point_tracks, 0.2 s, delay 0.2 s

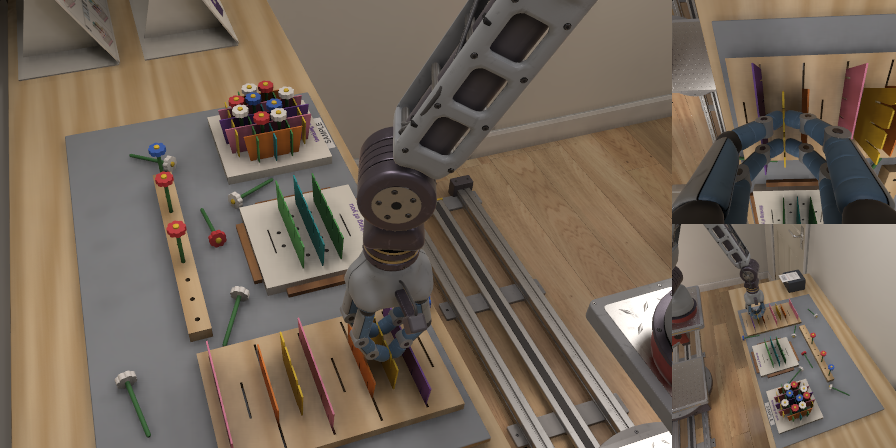R 57 136 872, 0 72 70, -95 21 -22, 0, tips 18 -6 146, 18 7 146, -18 7 146, -18 -6 146. Base. Camera 777, 0 -72 -70
0: (388.2, 269.4, 0.788)
1: (390.5, 334.6, 0.874)
2: (374.9, 338.7, 0.869)
3: (0.018, -0.006, 0.146)
4: (0.018, 0.007, 0.146)
5: (-0.018, 0.007, 0.146)
6: (-0.018, -0.006, 0.146)
base: (0.000, 0.000, 0.000)

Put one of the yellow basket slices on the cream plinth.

0: (386.4, 241.7, 0.783)
1: (388.8, 310.4, 0.868)
2: (373.1, 314.4, 0.864)
3: (0.018, 0.004, 0.141)
4: (0.018, -0.007, 0.139)
5: (-0.018, -0.007, 0.139)
6: (-0.018, 0.008, 0.139)
